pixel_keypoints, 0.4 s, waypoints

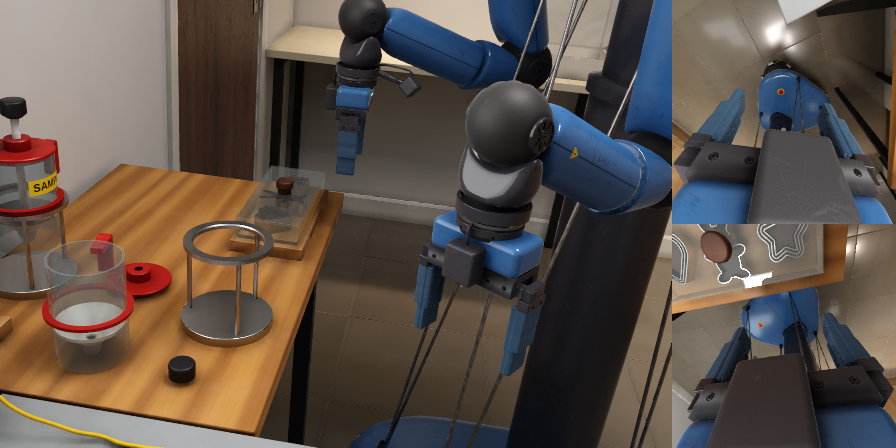R 23 -112 1171, -8 90 43, 15 -41 90, 94. L 134 113 720, -8 90 42, -72 -34 60, 94. Base. Camera 507, 8 -90 -42

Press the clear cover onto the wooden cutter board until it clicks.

done
